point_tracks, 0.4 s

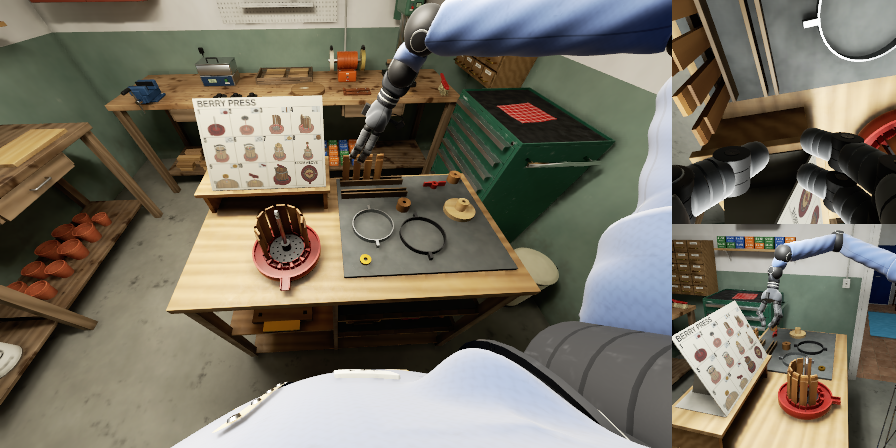R 76 -246 773, -37 58 73, -18 72 -67, 23, tips 0 -23 177, 15 22 178, -15 22 178. Base. Head -10 50. Camera 1539, 0 -64 -77
0: (374.4, 119.9, 0.686)
1: (357.6, 148.4, 0.787)
2: (356.3, 154.8, 0.759)
3: (0.000, -0.023, 0.177)
4: (0.015, 0.022, 0.178)
5: (-0.015, 0.022, 0.178)
base: (0.000, 0.000, 0.000)
head: (-0.182, 0.870)

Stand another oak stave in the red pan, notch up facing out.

0: (395.0, 111.0, 0.752)
1: (376.5, 139.3, 0.850)
2: (377.9, 145.0, 0.821)
